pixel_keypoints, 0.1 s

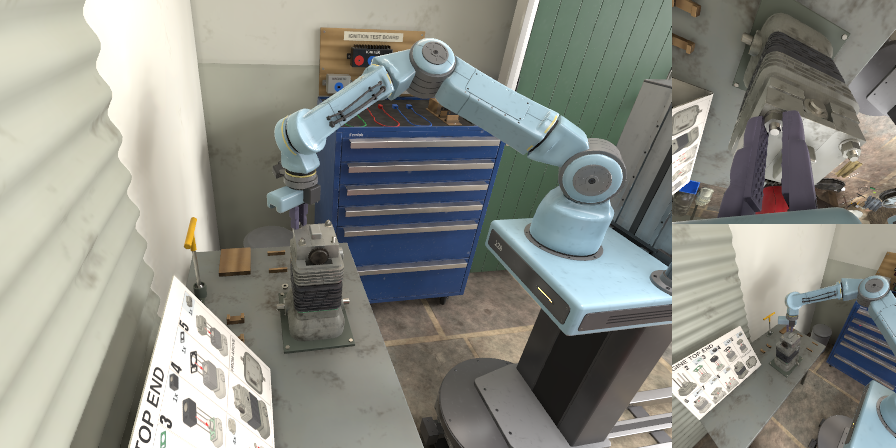R -77 -8 870, -5 86 51, 65 -36 67, 12. Camera 691, 5 -86 -51

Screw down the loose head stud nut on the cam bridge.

R465419497460495506469493490
